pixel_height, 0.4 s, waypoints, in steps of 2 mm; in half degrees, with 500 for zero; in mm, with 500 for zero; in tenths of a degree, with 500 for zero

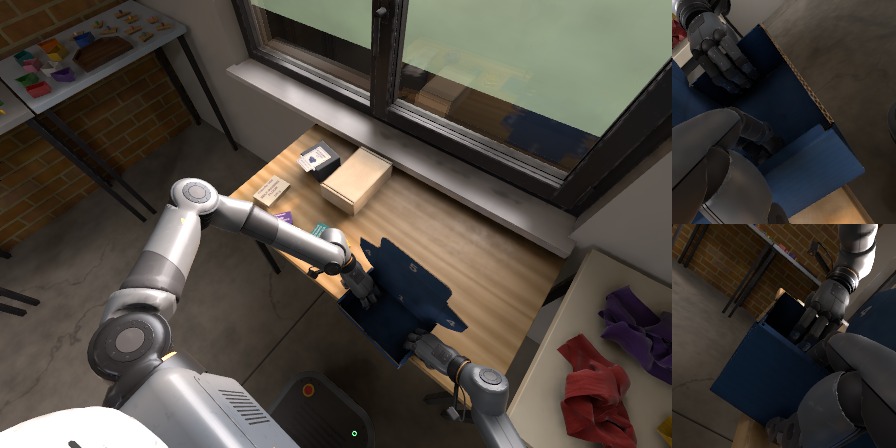R 149 921 138, -24 94 23, -65 -34 68, 6, tips 17 35 123, 25 58 123, 6 57 123, -14 59 121. L -3 921 298, -3 100 4, -74 -5 67, 66, tips 17 -6 123, 27 -88 125, 6 -89 125, -16 -88 121. Base. Camera 1672, -6 85 52, 100 7 0

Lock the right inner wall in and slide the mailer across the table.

R412349368501499502494t502520493i499492498m500496498r500498499 L355294370501500505506t500503500i500497499m500494502r500497500 B500500500
